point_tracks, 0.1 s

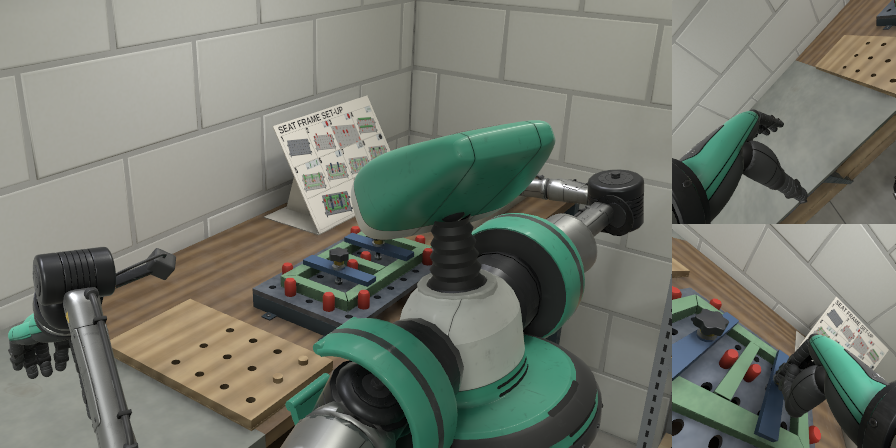R 102 23 1683, -24 81 54, -77 -50 40, 0, tips 21 44 80, 18 42 122, 6 43 74, -10 40 66, -22 39 60. L -310 191 897, -1 92 40, 63 32 -71, 96, tips 15 12 123, 21 -106 124, 4 -106 125, -13 -107 122, -28 -104 102. Base. Camera 804, 1 -92 -40
0: (396.1, 188.5, 1.618)
1: (384.3, 235.8, 1.679)
2: (377.2, 231.2, 1.687)
3: (0.021, 0.044, 0.080)
4: (0.018, 0.042, 0.122)
5: (0.006, 0.043, 0.074)
6: (-0.010, 0.040, 0.066)
7: (-0.022, 0.039, 0.060)
10: (58.7, 295.9, 0.849)
11: (92.7, 408.9, 0.856)
12: (54.3, 363.1, 0.938)
13: (0.015, 0.012, 0.123)
14: (0.021, -0.106, 0.124)
15: (0.004, -0.106, 0.125)
16: (-0.013, -0.107, 0.122)
17: (-0.028, -0.104, 0.102)
base: (0.000, 0.000, 0.000)

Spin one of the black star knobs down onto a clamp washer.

0: (385.7, 185.5, 1.637)
1: (374.4, 232.4, 1.697)
2: (367.3, 227.8, 1.706)
3: (0.021, 0.044, 0.081)
4: (0.017, 0.047, 0.124)
6: (-0.010, 0.040, 0.067)
10: (57.9, 295.3, 0.851)
11: (92.0, 408.0, 0.858)
12: (53.8, 362.5, 0.940)
base: (0.000, 0.001, 0.001)
